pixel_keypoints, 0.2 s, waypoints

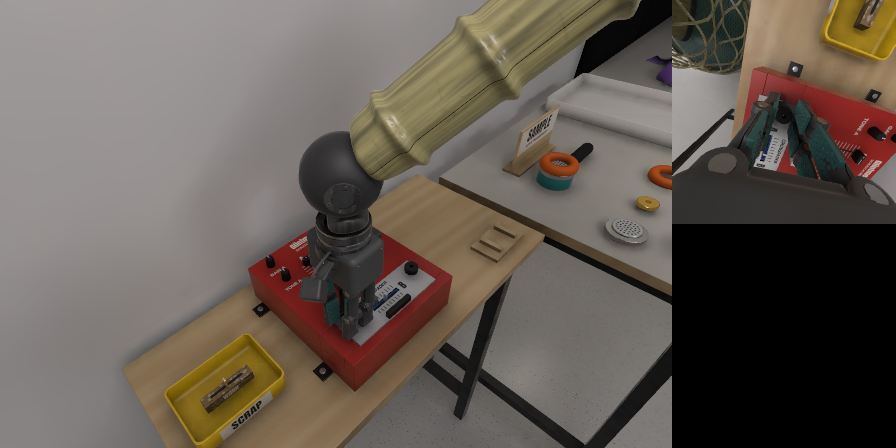R 17 123 570, 5 75 66, -69 -45 57, 23. Camera 564, -6 -75 -65

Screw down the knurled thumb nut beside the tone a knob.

R507540500525647497500616503
